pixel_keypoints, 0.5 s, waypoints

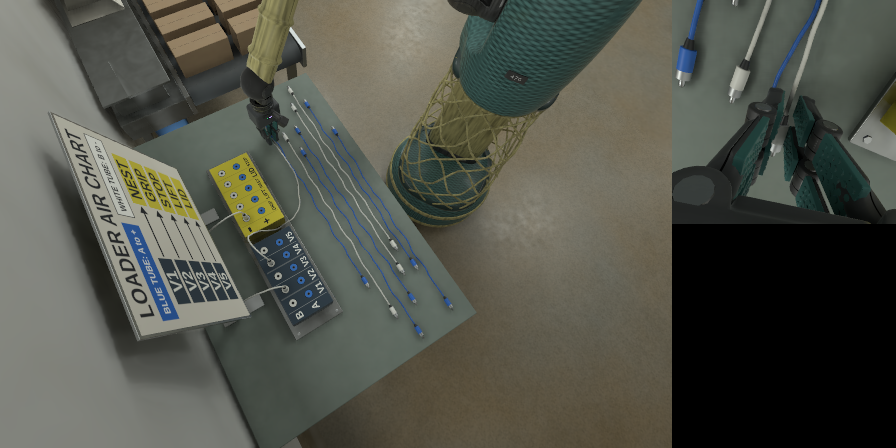R -215 -288 1100, -5 34 94, -77 58 -25, 12. Base. Camera 1809, 4 -34 -94

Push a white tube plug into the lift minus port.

R425282303427332319420334319 B500500500
